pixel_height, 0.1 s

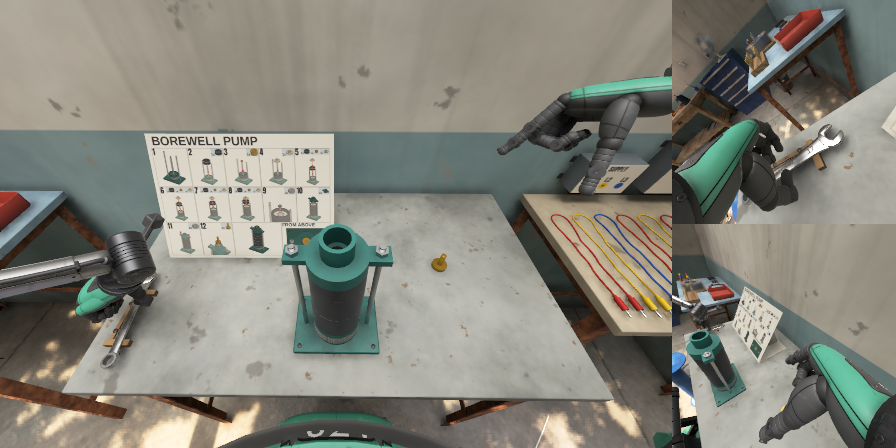R 288 210 306, -45 84 -31, -57 -1 82, 70, tips 15 -12 123, 16 101 125, 7 44 74, -10 41 66, -21 39 60. L -435 518 244, -7 100 0, 100 7 5, 16, tips 17 -25 106, 17 -69 108, 6 -43 75, -10 -40 66, -21 -39 60. Base. Head 0 45. Camera 553, 0 74 68, 100 0 0

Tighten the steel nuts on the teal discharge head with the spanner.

R542163343500500500499t500500500i500504498m500500500r500500500l500500500 L126307030499497500499t500500500i499500499m500500500r500501499l500500499 B500500500 E500500
